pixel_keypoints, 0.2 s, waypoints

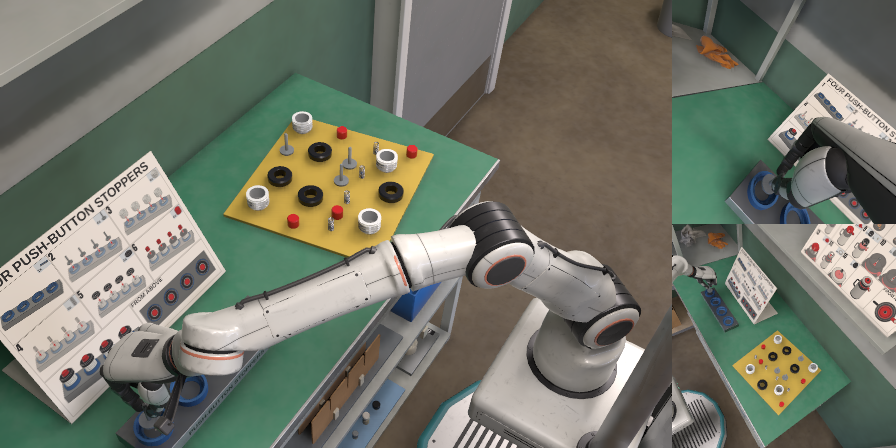R -315 300 1205, -6 65 75, -92 -33 21, 0, tips 21 54 177, 23 80 178, 9 63 97, -14 59 86, -30 57 78. Base. Camera 1201, 0 -67 -74

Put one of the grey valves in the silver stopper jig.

R302720506318777506308770506t500504499i500497499m500500500r500500500l500500500 B500500500
